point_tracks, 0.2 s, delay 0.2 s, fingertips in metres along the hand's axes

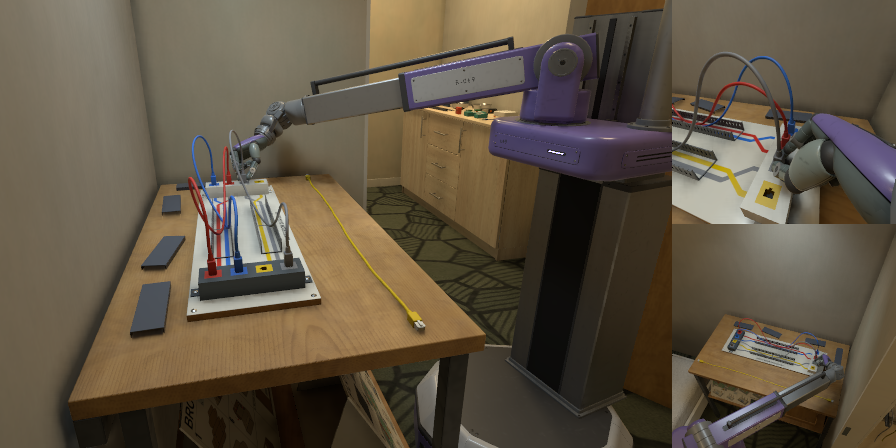R -247 -130 1227, 12 94 -31, -97 5 -22, 0, tips 18 42 121, 16 64 122, 7 33 71, -8 29 64, -17 31 56. Base. Camera 349, 0 -94 -35
0: (242.4, 136.5, 1.264)
1: (248.5, 175.2, 1.229)
2: (241.1, 175.4, 1.225)
3 thumb: (0.018, 0.042, 0.121)
4 index: (0.016, 0.064, 0.122)
5 middle: (0.007, 0.033, 0.071)
6 ring: (-0.008, 0.029, 0.064)
7 little: (-0.017, 0.031, 0.056)
base: (0.000, 0.000, 0.000)

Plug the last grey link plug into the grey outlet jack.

0: (243.1, 140.8, 1.267)
1: (249.2, 179.7, 1.233)
2: (241.7, 179.9, 1.229)
3 thumb: (0.020, 0.073, 0.103)
4 index: (0.021, 0.031, 0.109)
5 middle: (0.007, 0.033, 0.070)
6 ring: (-0.008, 0.029, 0.063)
7 little: (-0.017, 0.031, 0.057)
